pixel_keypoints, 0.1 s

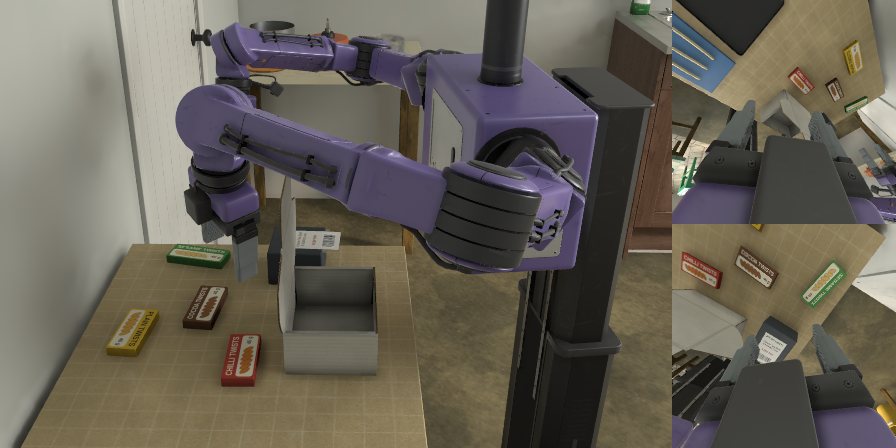R -202 -132 1491, -5 96 27, -60 -24 76, 78. L -142 35 1009, -2 74 67, -58 -55 59, 78. Base. Camera 816, 0 -89 -46

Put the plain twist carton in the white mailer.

R375344483390444483360432477 L386433500375507500412571500 B500500500
